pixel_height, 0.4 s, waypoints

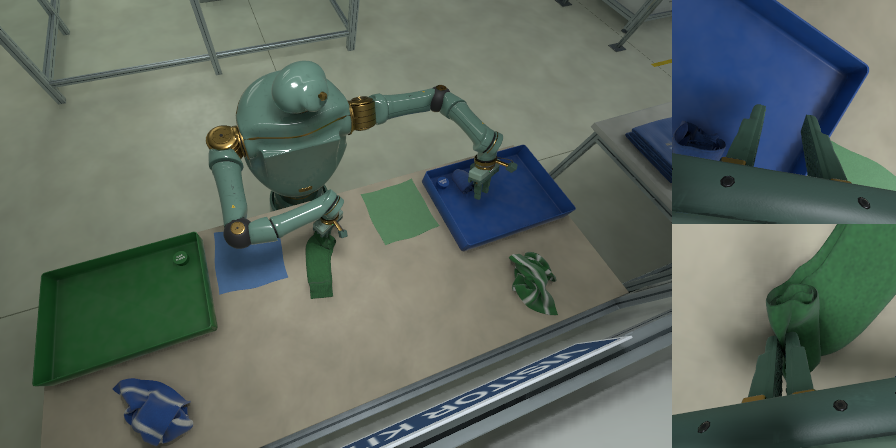R 7 1043 495, -3 100 -3, -66 -4 -75, 6. L 573 920 612, 26 91 -33, -77 -1 -63, 36. Base. Camera 1094, 4 89 46, 100 -4 0

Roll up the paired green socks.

R323235065519482486499 L480192174500500500500 B500500500
